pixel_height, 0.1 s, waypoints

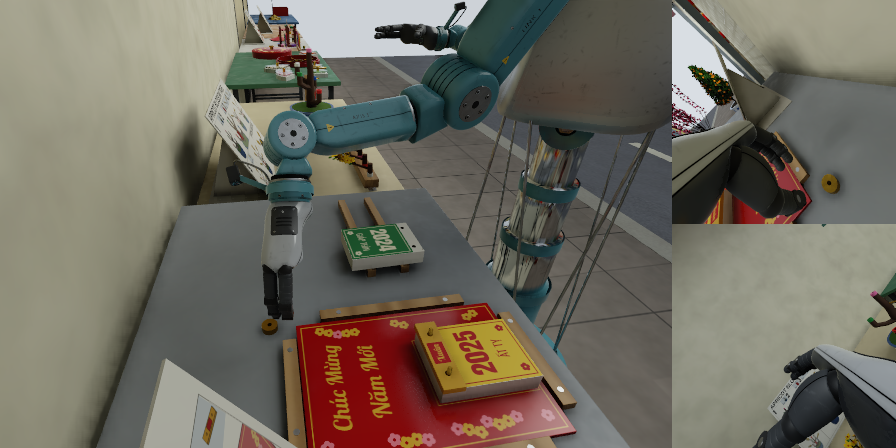R 165 119 1139, -60 -3 -80, -80 -1 60, 96, tips 15 -12 123, 21 106 124, 4 106 125. L -74 383 405, 1 100 0, -5 0 100, 38, tips 15 -21 124, 24 -73 125, 7 -73 126. Base. Camera 459, 0 54 84, 100 0 0

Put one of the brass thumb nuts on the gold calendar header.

R396033340 L266308042500531501501t500500500i500499500m500500499 B500500500
